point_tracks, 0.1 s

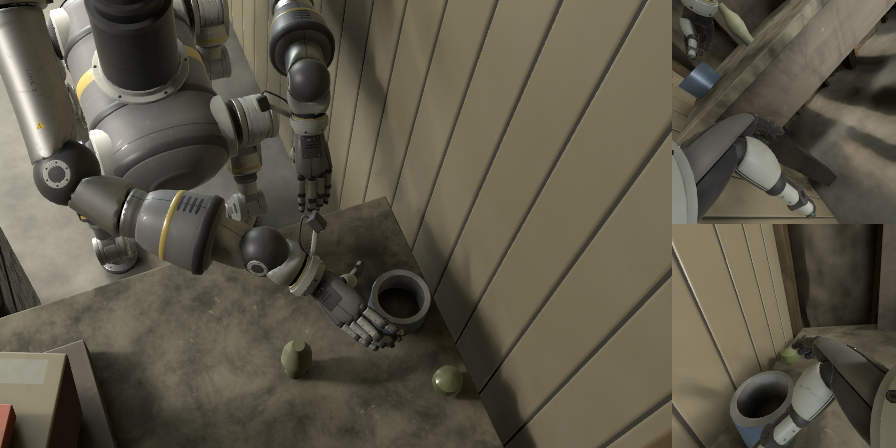R 72 113 1413, 74 5 67, 42 75 -52, 81, tips 13 -28 93, 17 107 93, 3 107 94, -11 107 91, -25 103 73. L -64 -73 1674, -13 47 88, -17 -88 45, 81, tips 13 10 103, 18 -89 104, 3 -90 105, -11 -90 102, -24 -88 86. Camera 2163, 7 -46 -89
0: (323.7, 297.6, 1.332)
1: (367.9, 271.7, 1.439)
2: (397.5, 323.8, 1.387)
3: (0.013, -0.028, 0.093)
4: (0.017, 0.107, 0.093)
5: (0.003, 0.107, 0.094)
6: (-0.011, 0.107, 0.091)
7: (-0.025, 0.103, 0.073)
10: (306.2, 146.5, 1.569)
11: (295.5, 158.8, 1.696)
12: (304.0, 206.8, 1.651)
13: (0.013, 0.010, 0.103)
14: (0.018, -0.089, 0.104)
15: (0.003, -0.090, 0.105)
16: (-0.011, -0.090, 0.102)
17: (-0.024, -0.088, 0.086)

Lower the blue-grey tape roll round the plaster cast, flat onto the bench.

0: (333.0, 298.7, 1.359)
1: (375.6, 273.4, 1.466)
2: (405.0, 324.5, 1.414)
3: (0.013, -0.027, 0.093)
4: (0.017, 0.105, 0.094)
5: (0.003, 0.106, 0.095)
6: (-0.011, 0.106, 0.092)
10: (306.3, 146.6, 1.569)
11: (295.6, 158.8, 1.696)
12: (304.1, 206.9, 1.652)
